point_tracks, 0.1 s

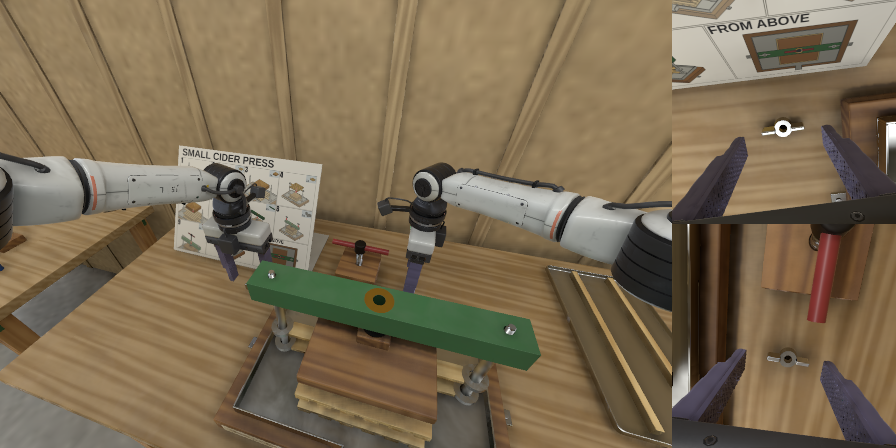R 179 128 653, 0 79 61, 31 -58 75, 85. L -202 130 648, 0 79 62, 97 16 -20, 85. Base. Head 0 38. Camera 1298, 0 -79 -62
0: (419.2, 238.6, 0.579)
1: (407.1, 293.2, 0.614)
2: (411.8, 261.2, 0.692)
10: (239.4, 239.7, 0.574)
11: (270.5, 281.8, 0.638)
12: (230.8, 273.1, 0.659)
base: (0.000, 0.000, 0.000)
head: (0.002, 0.663)

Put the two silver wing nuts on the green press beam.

0: (419.0, 241.5, 0.587)
1: (406.6, 295.1, 0.622)
2: (412.1, 263.5, 0.700)
10: (240.7, 243.0, 0.582)
11: (271.3, 284.2, 0.646)
12: (232.1, 275.5, 0.667)
